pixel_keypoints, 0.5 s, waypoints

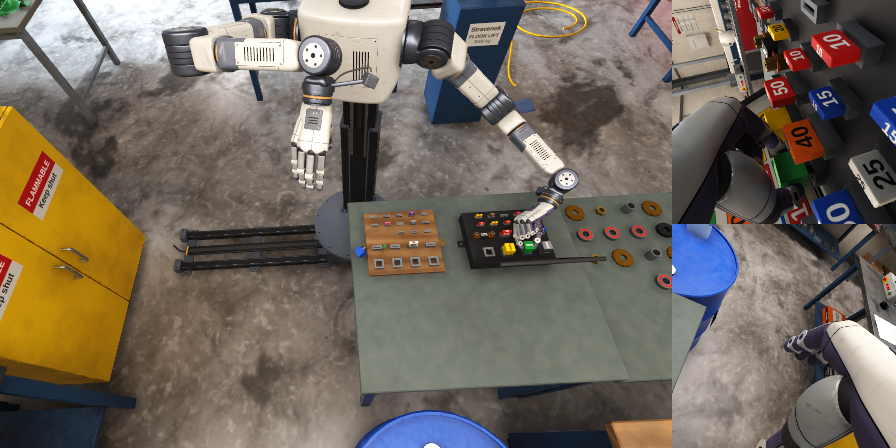R -29 -132 817, 4 50 86, -21 85 -48, 96, tips 15 -12 123, 21 106 124, 4 106 125, -13 107 122, -28 104 102. L 607 68 1160, 5 100 5, 100 -5 -3, 12, tips 14 -28 124, 15 -64 126, 6 -45 63, -10 -43 56, -22 -42 51. Base. Camera 2019, -4 -50 -86

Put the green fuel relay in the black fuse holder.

R483352499493382500481441500 L686477510690532513684533513t505470488i506530487m500500499r500501500l500500500 B500500500
